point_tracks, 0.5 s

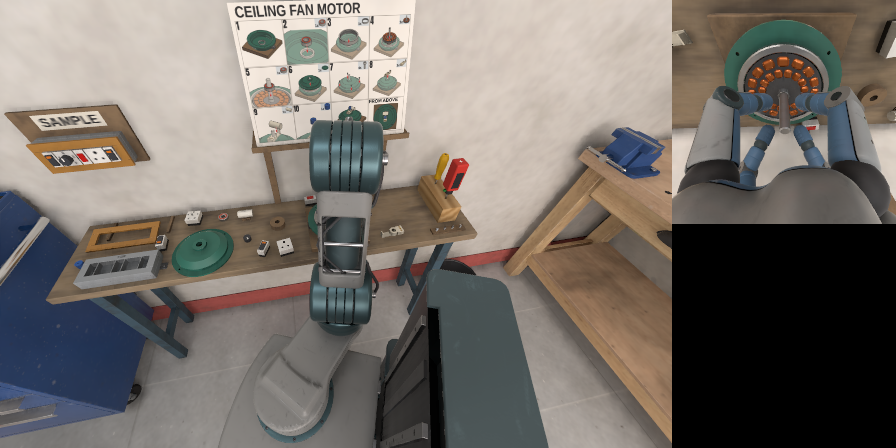R 1 -69 859, -7 46 88, -81 -54 21, 48, tips 0 -33 157, 33 0 157, 0 33 157, -33 0 157. Base. Head -78 48. Camera 707, 0 -67 -74
0: (338.5, 179.9, 0.753)
1: (343.8, 207.4, 0.852)
2: (327.0, 196.7, 0.866)
3: (0.000, -0.033, 0.157)
4: (0.033, 0.000, 0.157)
5: (0.000, 0.033, 0.157)
6: (-0.033, 0.000, 0.157)
base: (0.000, 0.000, 0.000)
head: (-1.360, 0.831)

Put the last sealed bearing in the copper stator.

0: (334.8, 176.3, 0.731)
1: (338.3, 201.9, 0.836)
2: (325.9, 193.7, 0.845)
3: (0.000, -0.027, 0.156)
4: (0.025, 0.000, 0.154)
5: (0.000, 0.024, 0.155)
6: (-0.024, 0.000, 0.155)
head: (-1.358, 0.831)
